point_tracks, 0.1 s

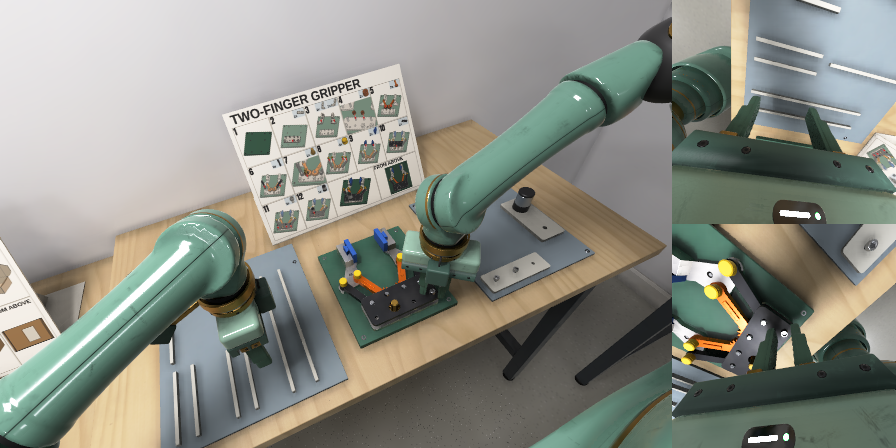R 173 115 574, 10 68 72, 95 15 -28, 20. L -119 171 487, 10 69 72, -38 -64 67, 64. Base. Camera 556, -10 -69 -72
0: (440.7, 244.7, 0.487)
1: (420.2, 285.1, 0.580)
2: (443.4, 289.6, 0.569)
10: (230.4, 294.1, 0.400)
11: (250.8, 313.1, 0.515)
12: (262.9, 361.9, 0.459)
base: (0.000, 0.000, 0.000)

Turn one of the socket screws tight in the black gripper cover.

0: (441.2, 244.6, 0.486)
1: (420.4, 286.3, 0.577)
2: (443.8, 288.5, 0.569)
